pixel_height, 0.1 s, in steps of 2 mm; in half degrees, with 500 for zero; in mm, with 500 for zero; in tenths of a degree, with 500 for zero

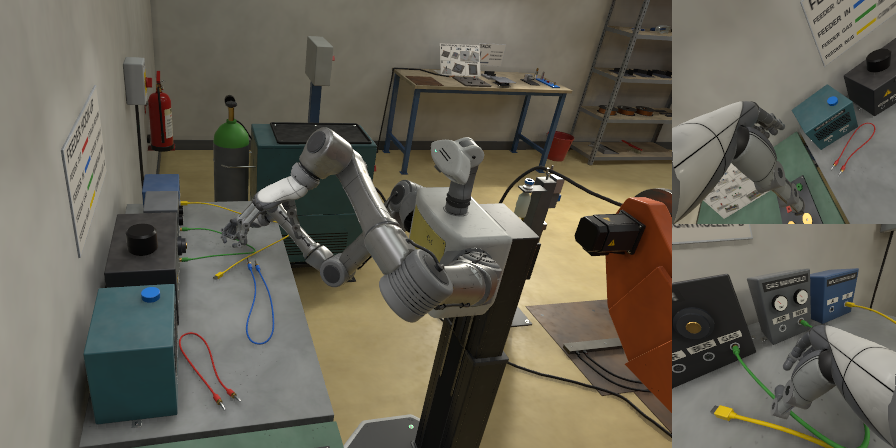R -303 1088 1739, -39 73 -56, -85 -5 53, 14, tips 16 29 122, 18 72 124, 7 47 80, -11 43 71. L -88 613 1041, 0 100 0, 97 0 23, 104, tips 9 10 133, 25 -112 135, 6 -113 135, -11 -113 131. Base. Camera 2019, 5 48 87, 100 -9 0

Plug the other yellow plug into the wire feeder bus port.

R228243465500500500501t500500500i500499499m500500499r500500500 L270232703 B496533499
